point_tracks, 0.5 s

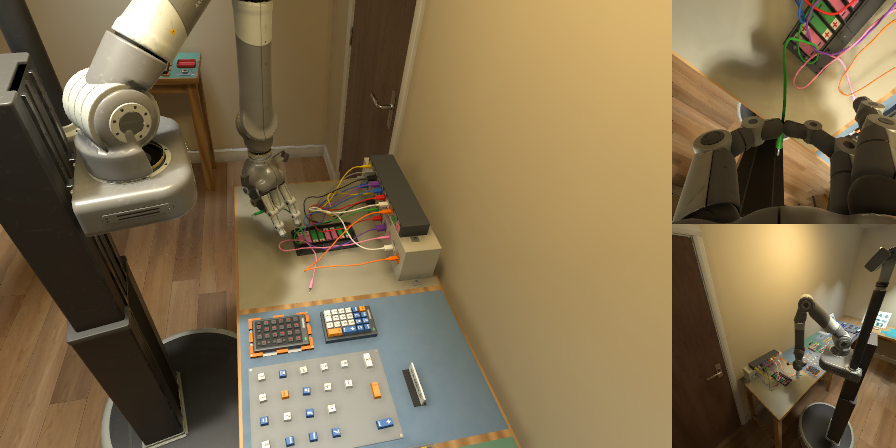R -202 -38 1133, -5 74 67, 77 45 -45, 0, tips 0 -13 158, 30 98 175, 0 8 159, -30 102 174. Base. Camera 1716, 7 -73 -68
0: (261.1, 175.2, 1.053)
1: (262.0, 208.2, 1.137)
2: (266.8, 211.2, 1.128)
3: (0.000, -0.013, 0.158)
4: (0.030, 0.098, 0.175)
5: (0.000, 0.008, 0.159)
6: (-0.030, 0.102, 0.174)
base: (0.000, 0.000, 0.000)

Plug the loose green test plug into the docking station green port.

0: (285.3, 153.9, 0.988)
1: (283.6, 191.3, 1.070)
2: (291.0, 191.9, 1.069)
3: (0.000, 0.008, 0.142)
5: (0.000, -0.022, 0.136)
6: (-0.030, 0.108, 0.170)
